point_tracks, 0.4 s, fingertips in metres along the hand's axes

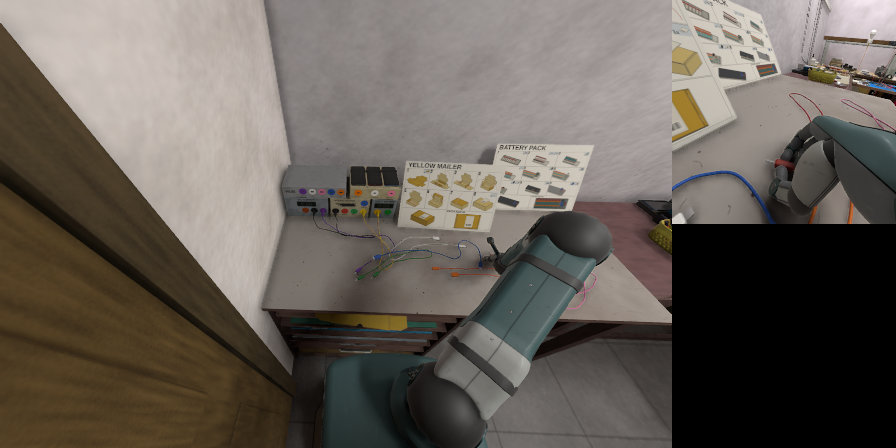R 630 136 907, -7 16 99, 99 -9 8, 1, tips 17 34 107, 19 56 108, 7 44 68. Base. Camera 757, 0 -68 -74
0: (516.3, 256.3, 0.788)
1: (488.2, 256.8, 0.906)
2: (493.0, 256.3, 0.907)
3 thumb: (0.017, 0.034, 0.107)
4 index: (0.019, 0.056, 0.108)
5 middle: (0.007, 0.044, 0.068)
base: (0.000, 0.000, 0.000)

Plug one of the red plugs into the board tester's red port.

0: (517.1, 253.9, 0.780)
1: (488.4, 254.7, 0.897)
2: (493.1, 254.2, 0.899)
3 thumb: (0.019, 0.043, 0.102)
4 index: (0.021, 0.047, 0.103)
5 middle: (0.007, 0.044, 0.064)
